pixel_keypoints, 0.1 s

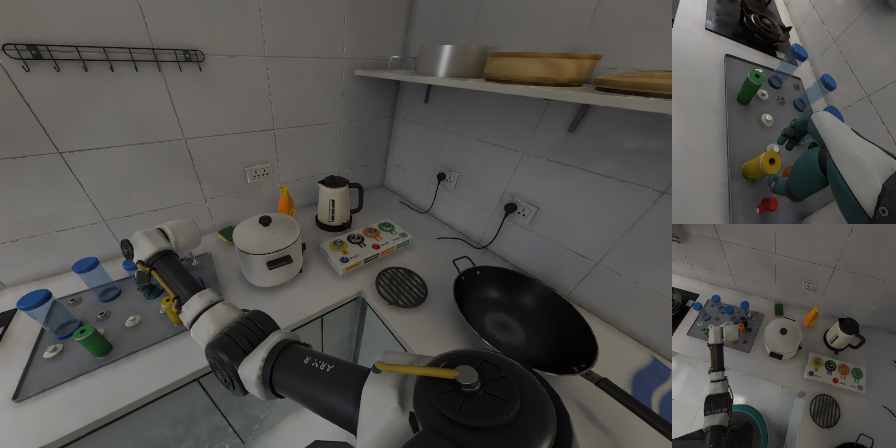R -463 188 638, -3 81 58, -100 -7 6, 43, tips 15 18 124, 24 76 125, 6 76 125, -10 41 66, -21 39 60. Base. Head -45 34. Camera 1465, 3 -81 -58

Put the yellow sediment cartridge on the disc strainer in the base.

R313562514t500500500i500500500m500500500r500500499l500500500 B500500500 E500500
